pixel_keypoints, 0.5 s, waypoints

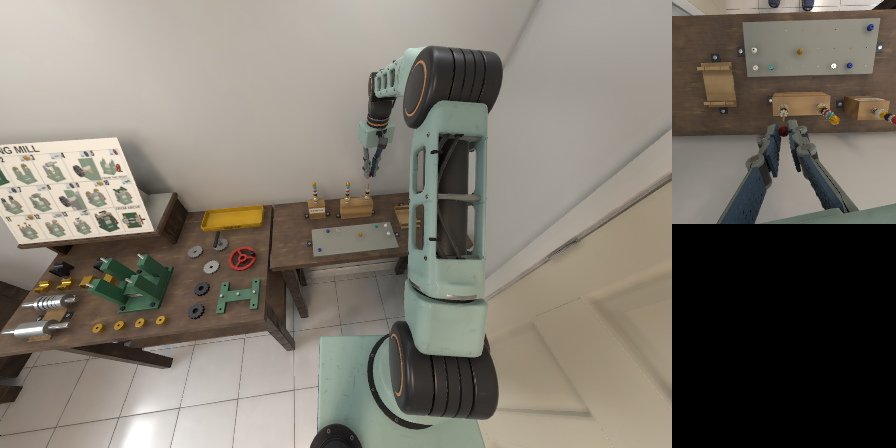R 123 -189 808, 0 61 79, -93 28 -22, 14. Base. Camera 734, 0 -62 -79

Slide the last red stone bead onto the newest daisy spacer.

R536391535535431529530433532 B500500500
